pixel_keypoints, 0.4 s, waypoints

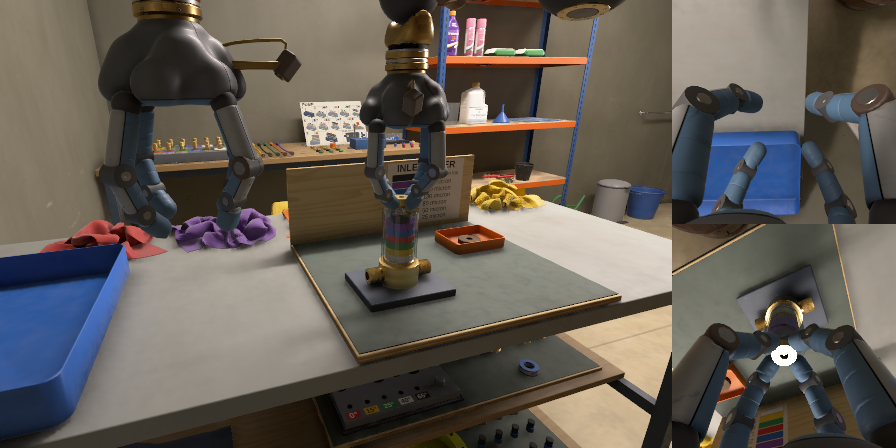R 102 -44 604, 2 95 33, -65 -24 73, 22, tips 0 -21 177, 21 -1 178, 1 21 178, -21 0 178. L -152 -17 416, 1 95 33, 88 15 -46, 70, tips 0 45 179, 45 0 179, 0 -45 178, -44 0 179. Camera 331, -2 -95 -33

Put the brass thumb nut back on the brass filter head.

R567339500565460504564454495t500507497i490500495m499490495r511498494 L343300500391485498330468503t500499500i499500500m500499500r500500500
